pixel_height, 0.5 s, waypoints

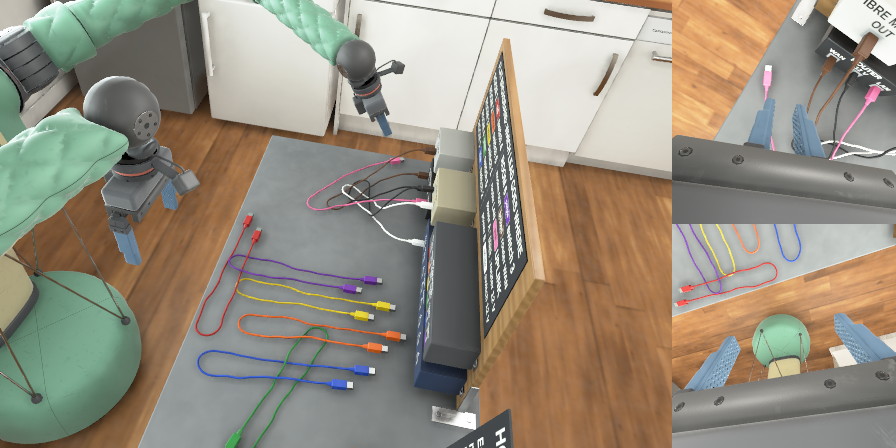R -234 593 535, 0 100 0, -23 0 -97, 110. L 186 757 1069, 46 89 7, 17 -1 -99, 22. Camera 902, 6 72 69, 100 -8 0

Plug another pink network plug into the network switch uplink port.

R153227308500500500500 L391145060499484507500
